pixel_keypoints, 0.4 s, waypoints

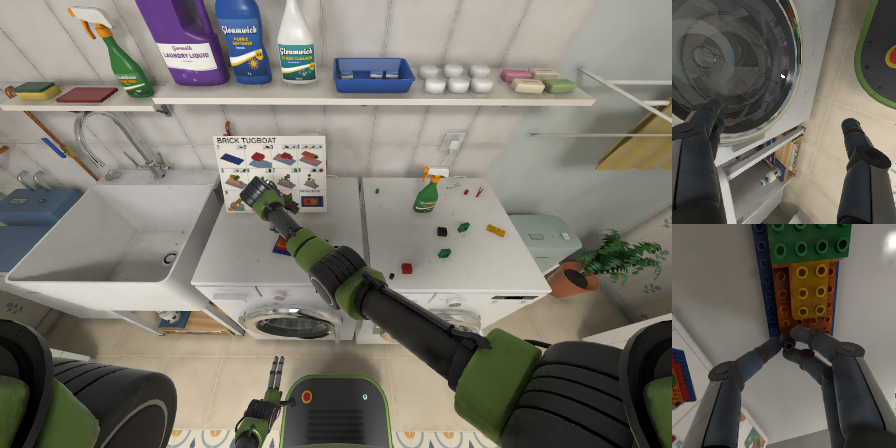R -200 16 867, 2 68 73, -22 72 -66, 5, tips 0 -11 145, 12 16 147, -12 5 145. L -220 598 908, 0 -13 99, 0 99 13, 126, tips 0 75 145, 12 -74 147, -12 -74 147. Base. Head 0 52. Camera 1595, 0 -62 -78

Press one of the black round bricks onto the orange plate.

R438464477447496487442509471t500492500i500508499m500515501 L435769500443752500442702500 B500500500
